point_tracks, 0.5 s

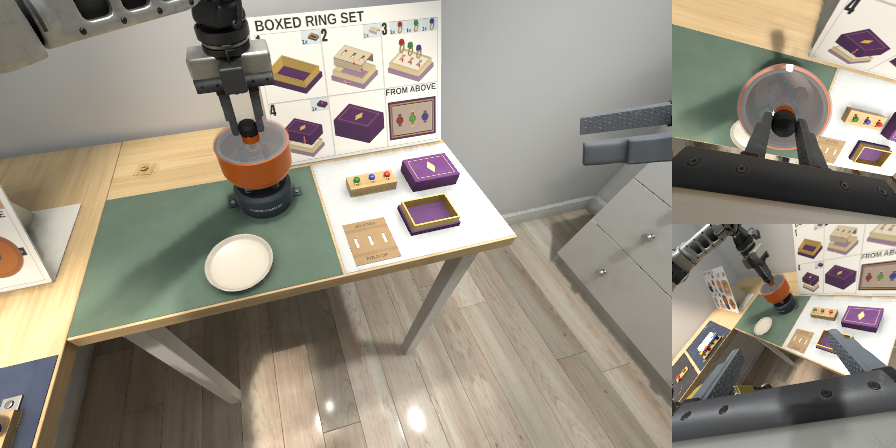R 269 -91 319, -80 -1 60, 54 -44 71, 110. L -151 -168 522, 0 63 78, 97 -20 16, 31. Base. Camera 484, 0 -62 -78
0: (790.8, 111.9, 0.247)
1: (599.3, 152.9, 0.272)
2: (591.8, 122.2, 0.365)
10: (226.5, 48.0, 0.429)
11: (261.1, 121.4, 0.526)
12: (230.8, 125.9, 0.518)
base: (0.000, 0.000, 0.000)

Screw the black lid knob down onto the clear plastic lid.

0: (790.7, 112.0, 0.247)
1: (599.3, 152.9, 0.272)
2: (591.8, 122.3, 0.365)
10: (226.2, 48.1, 0.429)
11: (249.0, 126.0, 0.518)
12: (243.0, 120.8, 0.528)
